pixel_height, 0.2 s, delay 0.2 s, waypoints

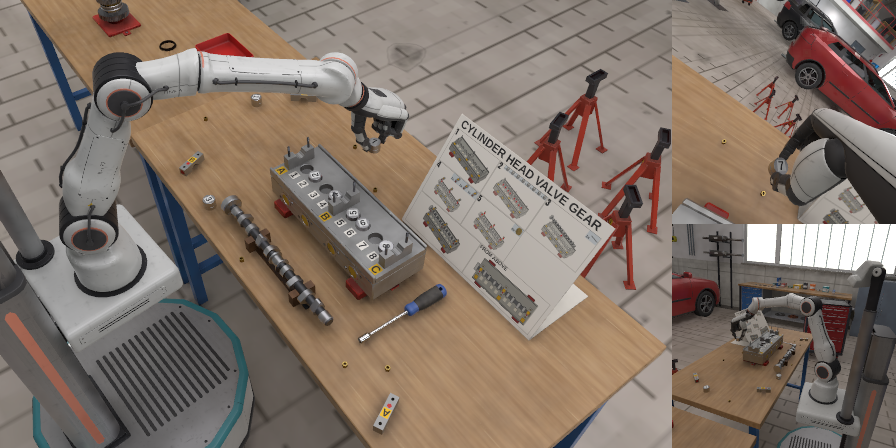R 90 1036 1159, 0 100 0, 81 -1 59, 12, tips 22 44 176, 22 90 177, 9 64 89, -15 61 79, -31 59 72. Base. Camera 1178, 0 76 65, 100 0 0

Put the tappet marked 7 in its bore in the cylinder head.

R379157173498500500488t503524492i504477492m500500501r500501499l501500501 B500500500
